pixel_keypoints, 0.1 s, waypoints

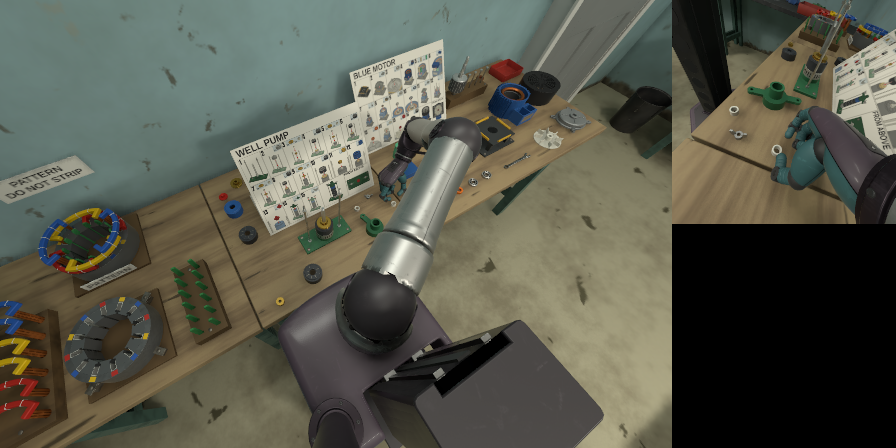R 204 -89 976, 19 73 65, -86 44 -25, 14, tips 17 26 106, 17 68 107, 7 43 74, -10 40 66, -21 39 59. Base. Head -31 60. Camera 834, 0 -50 -87

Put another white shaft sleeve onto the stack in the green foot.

R555418503562458505552466502t500499500i500500501m500501499r500500500l500500499 B500500500 E501500
